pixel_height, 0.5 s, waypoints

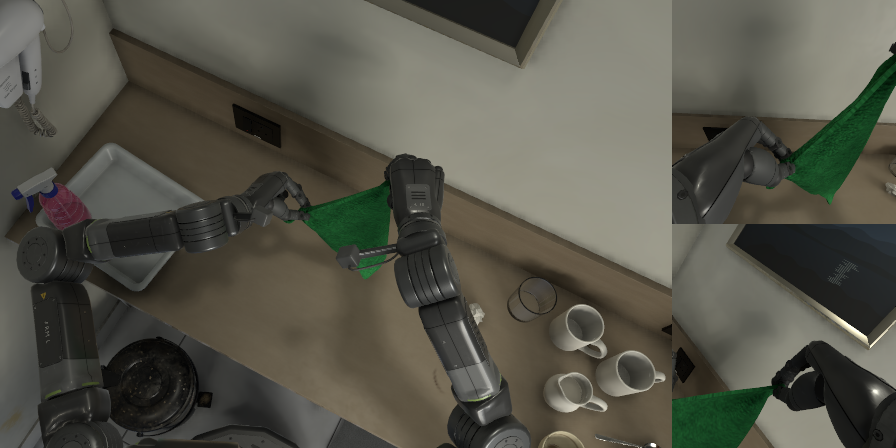R 147 835 438, -1 83 56, -1 -56 83, 0, tips 16 37 125, 25 47 125, 8 49 127, -10 43 56, -22 42 51. L 7 1000 454, 67 74 -4, -17 9 -98, 0, tips 16 -37 125, 24 -48 125, 8 -49 126, -11 -43 56, -22 -41 51. Camera 1258, 6 92 39, 100 -6 0

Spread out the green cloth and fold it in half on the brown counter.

R403192389499515500500t502524490i496490496m497488493r500500500l500500500 L291182293529490533501t502474489i496511495m496513493r500500500l500500500
